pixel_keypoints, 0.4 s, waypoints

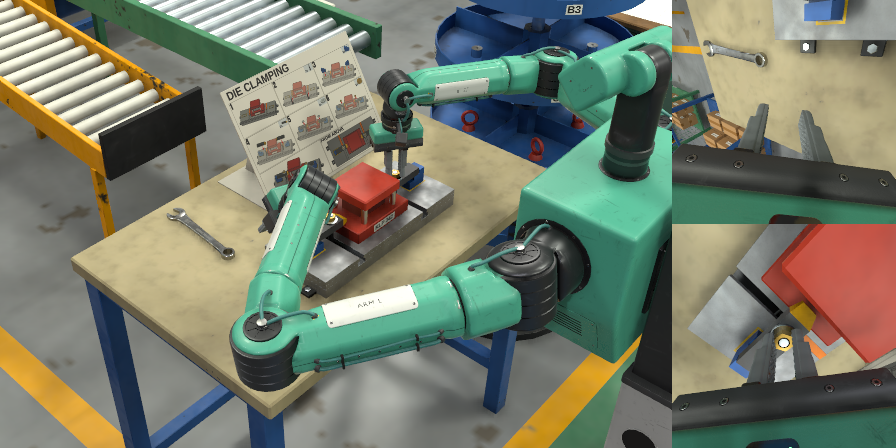R 134 -119 1994, 2 79 62, -97 15 -17, 18. L -131 27 1739, -43 42 80, 44 87 -22, 34. Base. Camera 1245, -1 -79 -62

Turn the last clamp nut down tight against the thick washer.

R560352500562422496554418504 L456480500439537500427502500 B500500500
